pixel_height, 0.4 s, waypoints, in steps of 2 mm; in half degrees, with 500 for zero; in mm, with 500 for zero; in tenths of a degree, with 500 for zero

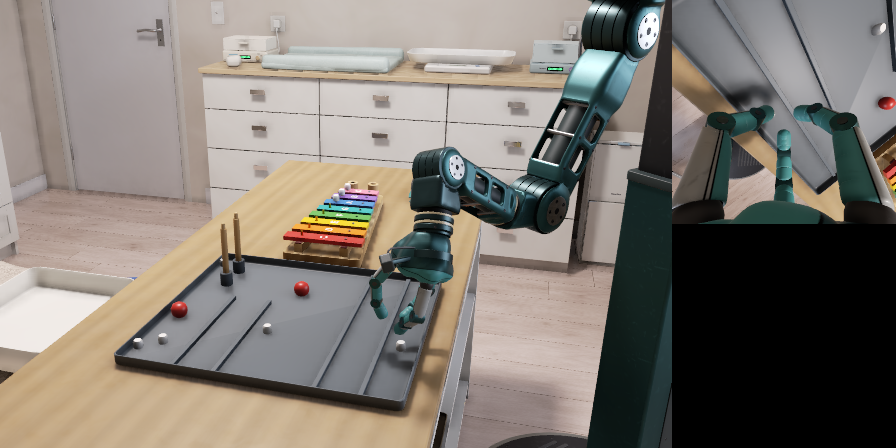R 96 524 964, -32 94 11, -20 -18 96, 28, tips 0 -22 152, 19 11 152, -20 11 152. Base. Camera 1366, 0 35 93, 100 0 0

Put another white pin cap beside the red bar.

R397324416499498500501t500500500i500500500m500500500 B500500500
